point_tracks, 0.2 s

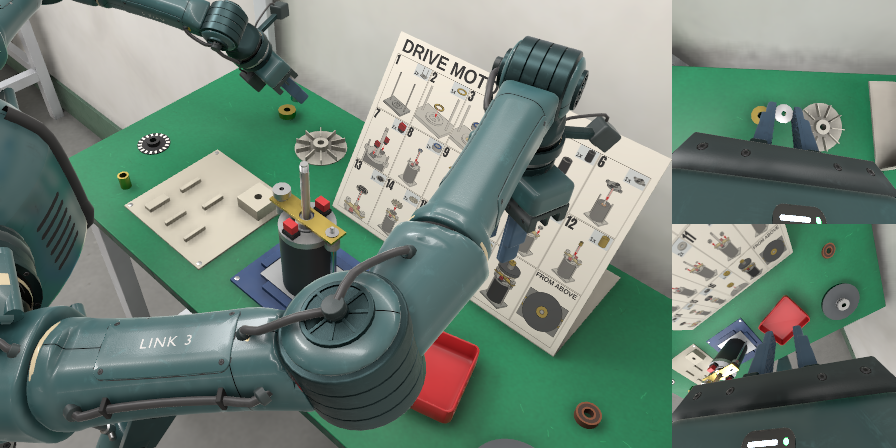R 178 17 729, -1 69 72, 45 65 -62, 26. L -73 -242 1213, 49 34 80, 56 59 -59, 23. Base. Camera 1587, 0 -69 -73
0: (519.7, 155.1, 0.643)
1: (484.6, 225.2, 0.743)
2: (509.6, 252.8, 0.715)
10: (256.4, 55.1, 1.116)
11: (301.1, 96.3, 1.200)
12: (288.9, 85.3, 1.225)
base: (0.000, 0.000, 0.000)

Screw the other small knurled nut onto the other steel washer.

0: (519.4, 155.4, 0.643)
1: (484.5, 225.5, 0.744)
2: (509.5, 253.1, 0.715)
10: (240.8, 57.9, 1.062)
11: (285.4, 97.9, 1.152)
12: (279.7, 92.4, 1.164)
